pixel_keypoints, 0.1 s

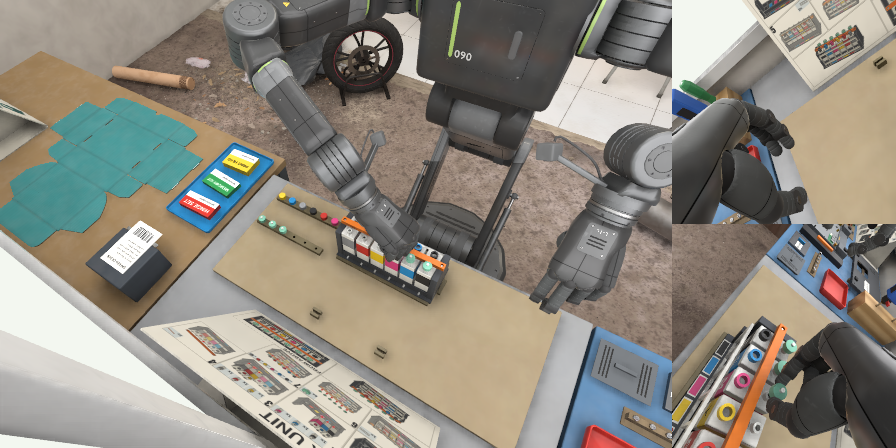R 113 45 732, 8 56 83, 84 41 -36, 4, tips 15 33 124, 16 60 125, 7 44 64, -10 42 57, -21 41 52. L 326 92 594, 8 55 83, 54 -72 43, 40, tips 15 -19 124, 24 -74 125, 6 -74 125, -10 -41 66, -22 -39 59. Base. Camera 772, -8 -56 -83

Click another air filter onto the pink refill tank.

R561482508553533505563539508t501507498i501493498m500500500r500500500l501500500 L744529500715567498703610502t500500500i500500500m500500500r500500499l500500500 B500500500
